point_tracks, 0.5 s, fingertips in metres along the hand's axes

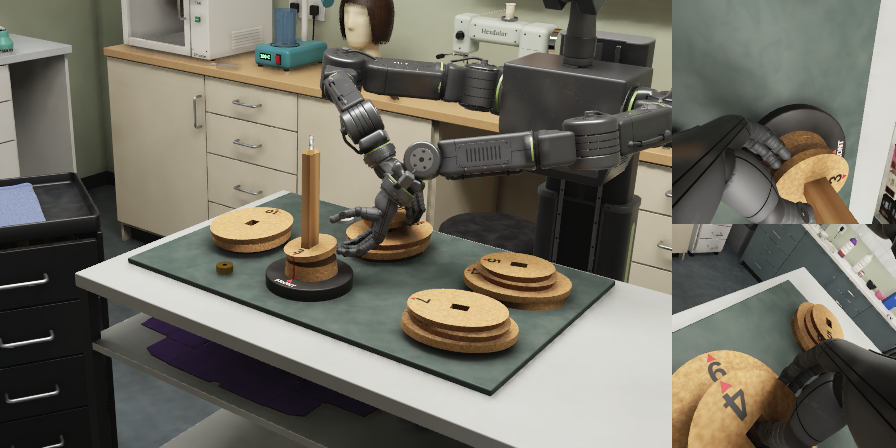R 131 -15 1836, -5 93 37, 86 23 -46, 33, tips 13 15 104, 18 60 105, 4 60 105, -10 57 102, -23 69 92. L 6 20 1684, -98 21 -3, -20 -94 -28, 45, tips 13 -10 105, 18 -68 105, 3 -68 106, -11 -68 102, -23 -70 92. Base. Camera 1591, 2 -93 -36
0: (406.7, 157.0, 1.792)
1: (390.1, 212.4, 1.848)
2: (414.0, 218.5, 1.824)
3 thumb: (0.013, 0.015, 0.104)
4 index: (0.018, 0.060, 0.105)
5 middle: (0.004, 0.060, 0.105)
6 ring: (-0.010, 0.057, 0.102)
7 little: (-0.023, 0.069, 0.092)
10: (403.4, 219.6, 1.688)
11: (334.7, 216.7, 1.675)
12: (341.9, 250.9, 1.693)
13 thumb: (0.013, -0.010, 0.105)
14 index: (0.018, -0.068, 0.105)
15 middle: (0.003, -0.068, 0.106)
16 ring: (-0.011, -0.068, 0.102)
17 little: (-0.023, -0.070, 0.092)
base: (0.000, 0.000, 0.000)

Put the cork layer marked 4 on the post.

0: (406.8, 155.7, 1.791)
1: (393.7, 212.1, 1.844)
2: (410.7, 216.4, 1.826)
3 thumb: (0.014, 0.025, 0.102)
4 index: (0.017, 0.053, 0.104)
5 middle: (0.003, 0.058, 0.105)
6 ring: (-0.010, 0.055, 0.102)
10: (455.0, 191.3, 1.709)
11: (390.4, 190.2, 1.675)
12: (396.1, 224.3, 1.696)
